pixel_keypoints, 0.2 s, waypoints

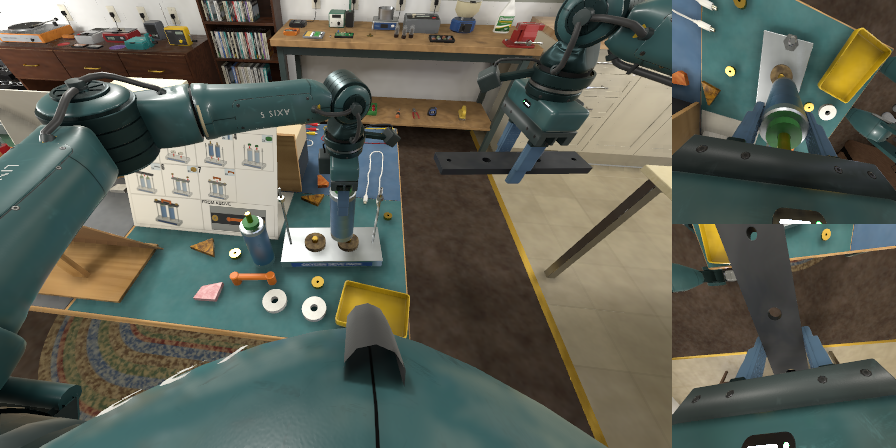R 293 -100 451, 1 66 75, -1 -75 66, 47. L 14 -51 548, 0 66 76, 0 76 -66, 54. Base. Head 6 49. Camera 1377, 0 -66 -75

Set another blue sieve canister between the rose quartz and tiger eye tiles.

R711303496677427505663397489 L458410422463504440465470431 B500500500
